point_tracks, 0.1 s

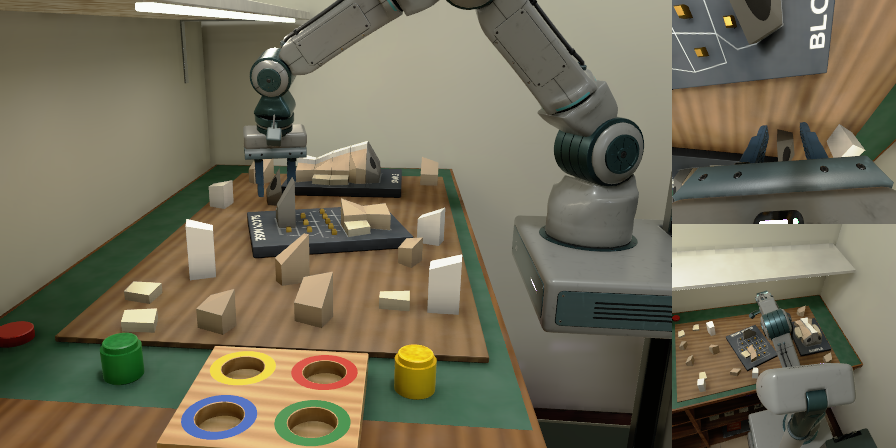R -114 -67 1161, -4 85 53, -99 5 -16, 44. Base. Camera 334, 0 -95 -30
0: (273.7, 128.6, 1.097)
1: (291.6, 186.9, 1.166)
2: (257.4, 188.4, 1.155)
base: (0.000, 0.000, 0.000)

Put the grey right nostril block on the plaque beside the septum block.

0: (273.7, 127.9, 1.096)
1: (291.6, 186.3, 1.165)
2: (257.5, 187.9, 1.154)
